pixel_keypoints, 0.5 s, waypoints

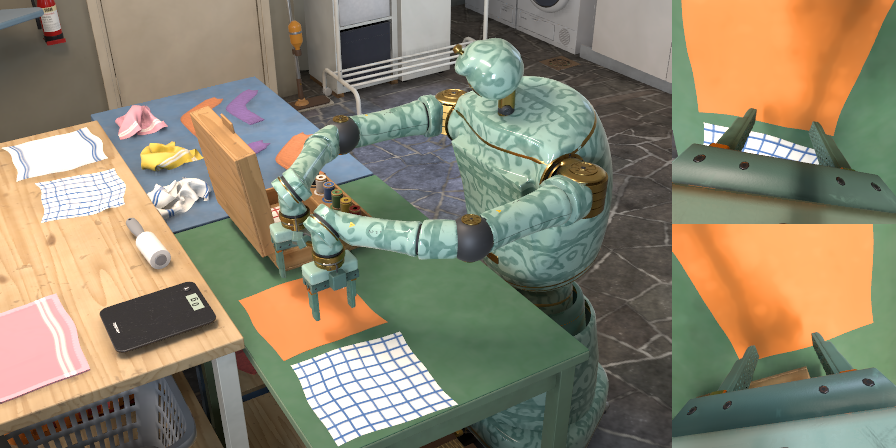R -83 100 1956, 7 85 52, -94 23 -26, 75. L -4 180 1822, 8 84 53, 89 -30 35, 74. Base. Camera 1966, -5 -85 -52

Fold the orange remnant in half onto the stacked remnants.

R454523509478580508439594509 L488581510511637509472659509 B500500500
